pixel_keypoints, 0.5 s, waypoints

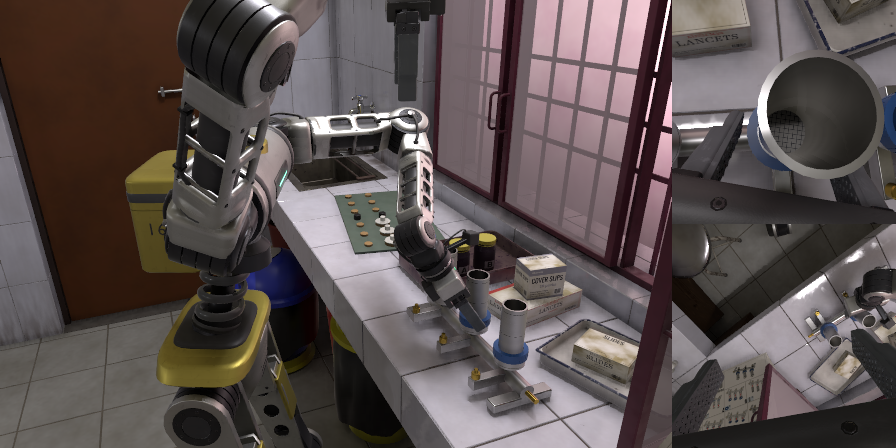R 85 -176 675, 4 92 40, 6 -40 91, 110. L 265 174 1062, 59 73 35, 6 39 -92, 67. Base. Camera 1506, -4 -92 -40

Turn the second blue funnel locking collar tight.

R569136500570301500565276500 L625590445655641514617625477 B500500500
